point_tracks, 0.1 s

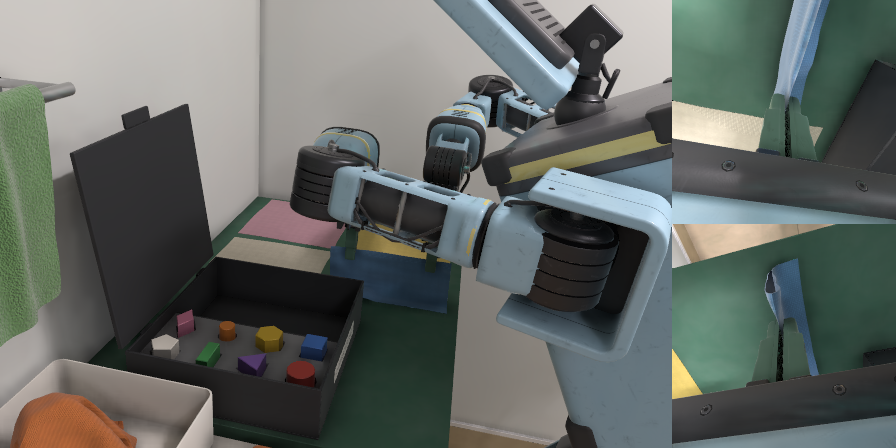R 191 82 1188, -6 92 39, -22 37 -90, 2. L 31 59 1220, -6 92 39, -21 37 -90, 2. Base. Camera 629, 6 -91 -40
0: (437.7, 208.6, 1.141)
1: (430.3, 261.6, 1.198)
2: (429.4, 266.3, 1.178)
10: (354.2, 197.3, 1.173)
11: (348.8, 253.8, 1.210)
12: (350.8, 249.4, 1.230)
base: (0.000, 0.000, 0.000)

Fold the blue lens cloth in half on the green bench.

0: (437.1, 211.7, 1.156)
1: (429.8, 263.5, 1.214)
2: (428.8, 269.0, 1.191)
10: (354.5, 200.2, 1.186)
11: (349.2, 255.8, 1.224)
12: (351.0, 251.8, 1.242)
